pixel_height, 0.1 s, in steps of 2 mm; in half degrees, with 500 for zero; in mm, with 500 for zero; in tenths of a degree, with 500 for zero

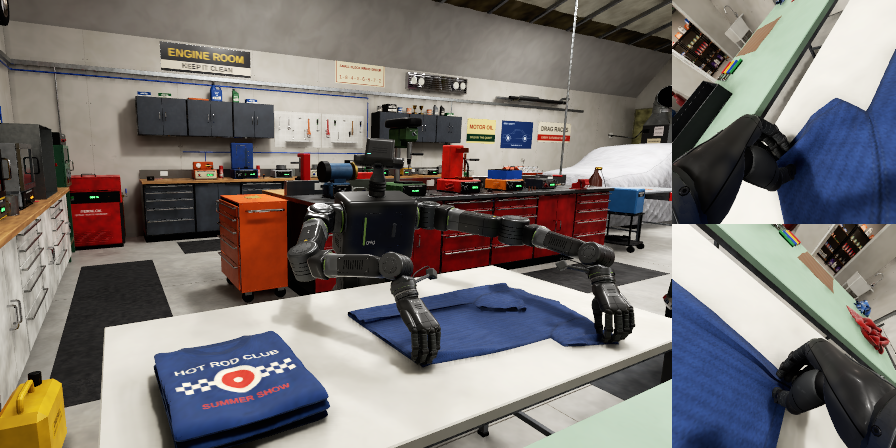R 214 471 936, 0 100 0, 46 0 -89, 14, tips 15 31 124, 21 58 125, 4 60 125, -13 60 122, -28 62 109. L 719 471 1057, 0 100 -1, 7 1 100, 18, tips 15 -30 124, 21 -65 125, 4 -61 125, -12 -60 122, -28 -63 109. Base. Camera 1287, 0 16 99, 100 -1 0

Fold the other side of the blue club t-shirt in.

R422355406501500500494t500502500i500496500m500496500r500495500l500495500 L602335406501500500494t500496500i500503500m500504500r500505500l500506500 B500500500
